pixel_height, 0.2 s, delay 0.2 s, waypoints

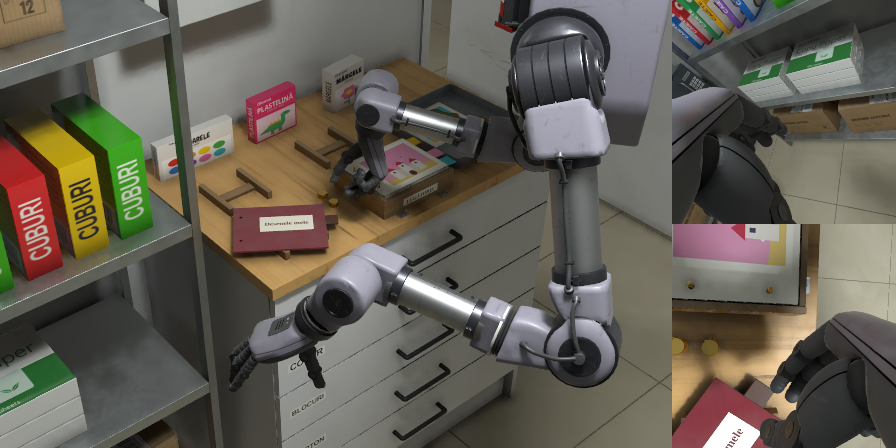R 11 1127 1672, -70 71 -6, 71 71 6, 23, tips 15 28 124, 22 66 125, 5 66 125, -11 40 66, -27 38 59. L -86 1059 1061, 0 100 0, 98 0 -22, 96, tips 15 12 123, 26 -105 124, 5 -106 125, -16 -106 122, -40 -102 103. Base. Camera 1239, 0 59 81, 100 0 0

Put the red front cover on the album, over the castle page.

R342204058500500500500t500500500i500502500r500500500l500500500 L280374179500500500500 B500500500
